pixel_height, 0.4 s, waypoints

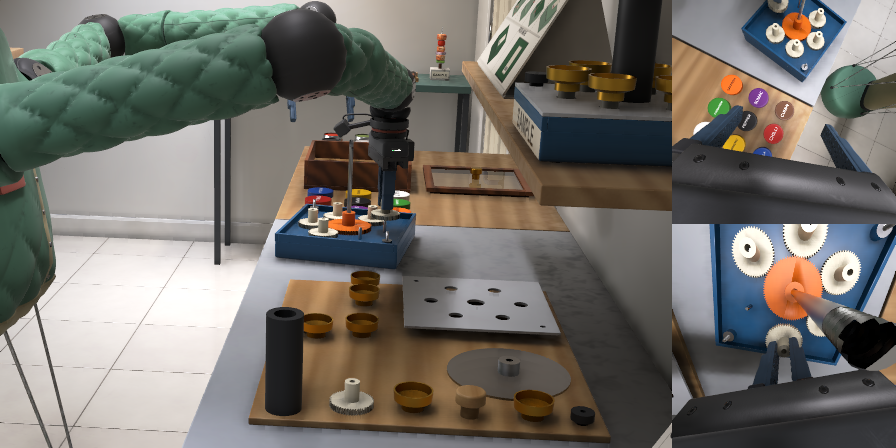R 105 452 1761, 0 100 0, -20 0 98, 16. L -18 346 2052, 9 87 -48, -98 0 -19, 110. Base. Camera 547, 1 27 96, 100 -3 0

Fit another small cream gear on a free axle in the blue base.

R384207082500500500484 L321114200500500500500 B500500500
